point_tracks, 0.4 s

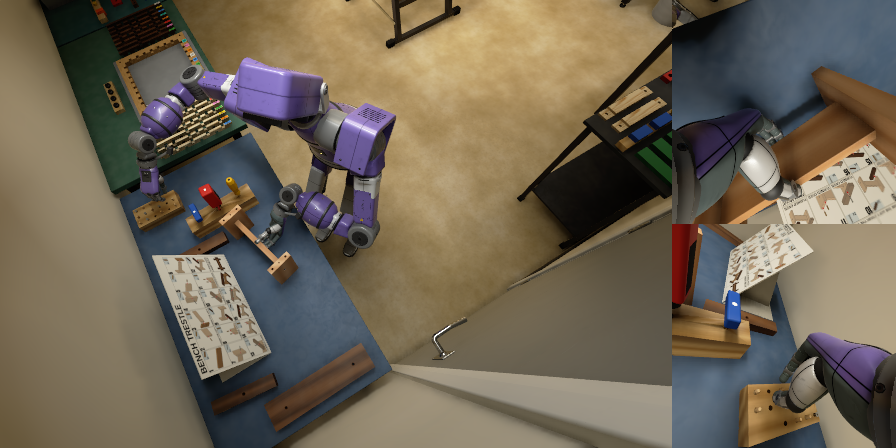R -662 -112 1357, -3 36 93, -6 93 -37, 7, tips 15 31 124, 15 62 125, 6 44 74, -10 40 66. L -276 75 1300, -70 68 -22, -7 -37 -93, 63, tips 15 -9 124, 21 -87 125, 4 -88 125, -13 -88 122. Base. Camera 2111, -6 -36 -93
0: (148.3, 179.0, 1.245)
1: (163.6, 190.9, 1.362)
2: (161.9, 197.1, 1.352)
3: (0.015, 0.031, 0.124)
4: (0.015, 0.062, 0.125)
5: (0.006, 0.044, 0.074)
6: (-0.010, 0.040, 0.066)
10: (283.8, 221.0, 1.326)
11: (256.9, 239.6, 1.262)
12: (263.0, 246.7, 1.339)
13: (0.015, -0.009, 0.124)
14: (0.021, -0.087, 0.125)
15: (0.004, -0.088, 0.125)
16: (-0.013, -0.088, 0.122)
base: (0.000, 0.000, 0.000)

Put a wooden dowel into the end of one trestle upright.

0: (149.0, 177.3, 1.278)
1: (166.4, 189.0, 1.394)
2: (165.3, 195.1, 1.384)
4: (0.015, 0.063, 0.125)
10: (283.8, 221.0, 1.326)
11: (257.5, 240.2, 1.268)
12: (262.4, 246.0, 1.331)
13: (0.016, -0.057, 0.109)
14: (0.021, -0.056, 0.121)
15: (0.004, -0.070, 0.122)
16: (-0.013, -0.079, 0.121)
